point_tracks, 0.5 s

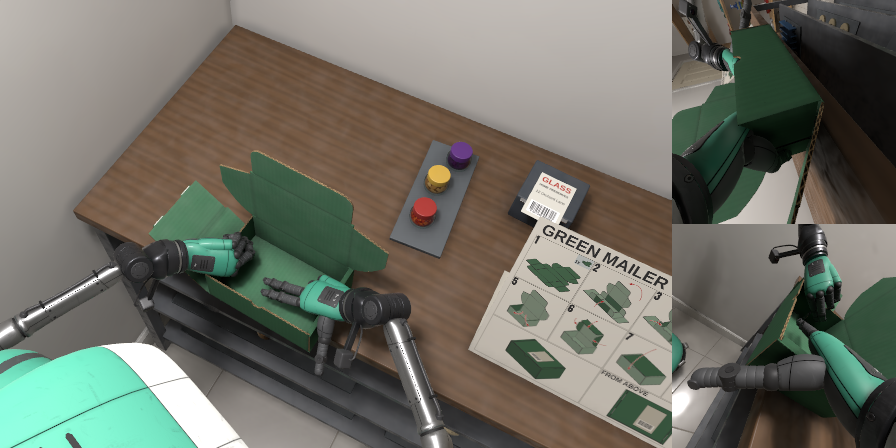R -46 180 1202, -16 44 89, -86 -51 10, 96, tips 103 -14 78, 27 146 94, 4 156 100, -10 37 87, -17 37 77. L -185 38 1232, 35 -41 85, -91 -38 19, 0, tips 12 -39 124, 25 -49 125, 7 -51 124, -10 -43 56, -22 -41 51. Base. Camera 1124, 5 -52 -85
0: (319.3, 297.2, 1.095)
1: (337.1, 334.3, 1.196)
2: (284.7, 302.3, 1.207)
3: (0.103, -0.014, 0.078)
4: (0.027, 0.146, 0.094)
5: (0.004, 0.156, 0.100)
6: (-0.010, 0.037, 0.087)
7: (-0.017, 0.037, 0.077)
10: (207.3, 271.7, 1.131)
11: (234.8, 240.6, 1.234)
12: (243.8, 244.6, 1.230)
13: (0.012, -0.039, 0.124)
14: (0.025, -0.049, 0.125)
15: (0.007, -0.051, 0.124)
16: (-0.010, -0.043, 0.056)
17: (-0.022, -0.041, 0.051)
base: (0.000, 0.000, 0.000)

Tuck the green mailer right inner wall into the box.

0: (323.1, 295.6, 1.113)
1: (338.8, 336.0, 1.210)
2: (290.4, 299.8, 1.228)
3: (0.104, -0.012, 0.079)
5: (0.004, 0.157, 0.098)
6: (-0.009, 0.025, 0.076)
7: (-0.016, 0.030, 0.071)
10: (206.7, 274.9, 1.142)
11: (234.4, 242.6, 1.244)
12: (243.4, 246.6, 1.240)
13: (0.019, -0.067, 0.110)
14: (0.019, -0.034, 0.118)
15: (0.005, -0.041, 0.118)
16: (-0.011, -0.043, 0.056)
base: (0.000, 0.000, 0.001)
